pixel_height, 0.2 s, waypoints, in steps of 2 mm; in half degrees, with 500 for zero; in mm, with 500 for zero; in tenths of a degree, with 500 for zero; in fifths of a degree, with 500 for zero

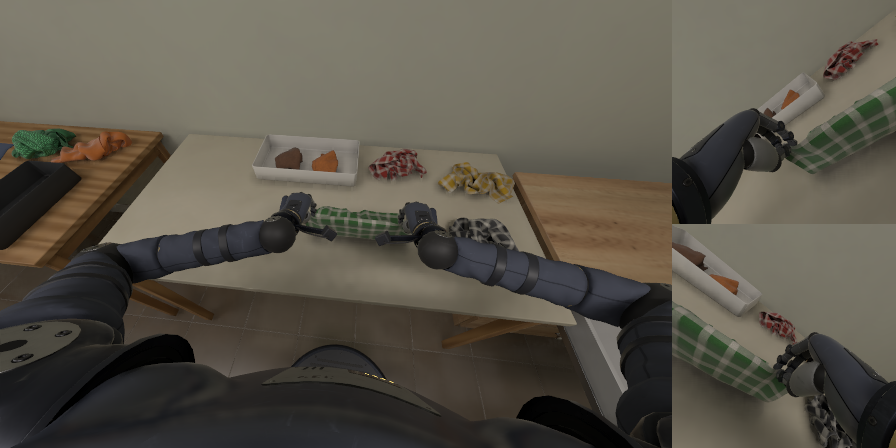R 197 528 368, 4 94 33, 10 -33 94, 0, tips 16 47 122, 26 56 125, 4 56 124, -12 52 122, -27 54 109. L -84 528 399, 4 94 33, -11 33 -94, 0, tips 17 -50 121, 30 -54 125, 5 -56 125, -12 -50 122, -28 -52 109. Base. Head 8 55. Camera 1465, 0 82 57, 100 0 0

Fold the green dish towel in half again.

R402234460504500500500t504529481i494481491m501491496r500500500l500500500 L306225460504500499500t503474483i490517492m500511495r500500500l500500500 B500500500
